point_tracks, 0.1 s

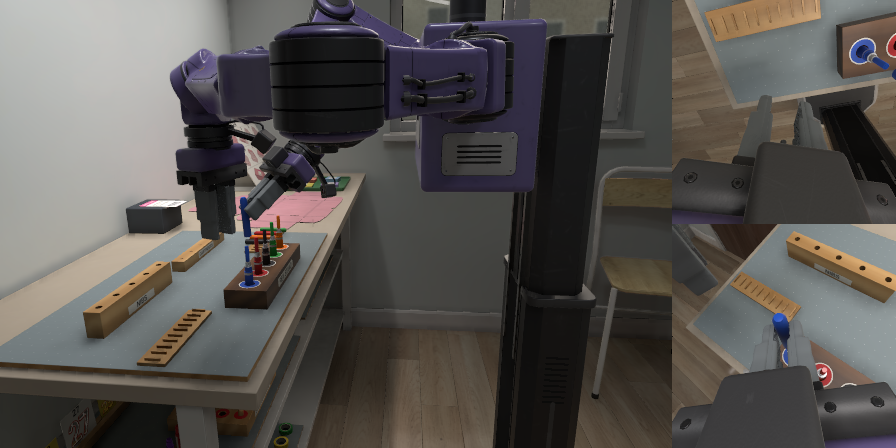R -149 -26 864, -62 73 -28, -58 -20 79, 12. L -177 6 737, 3 96 27, 50 -24 83, 25. Base. Camera 1183, -3 -96 -26
0: (294.4, 161.0, 0.897)
1: (254.5, 209.9, 0.851)
2: (246.3, 206.7, 0.876)
10: (210.0, 147.1, 0.706)
11: (227.6, 223.6, 0.756)
12: (206.8, 231.0, 0.719)
base: (0.000, 0.000, 0.000)

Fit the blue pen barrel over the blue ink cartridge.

0: (295.5, 169.6, 0.902)
1: (253.2, 216.3, 0.856)
2: (247.9, 214.2, 0.872)
10: (210.0, 147.2, 0.706)
11: (227.6, 223.7, 0.756)
12: (206.8, 231.0, 0.719)
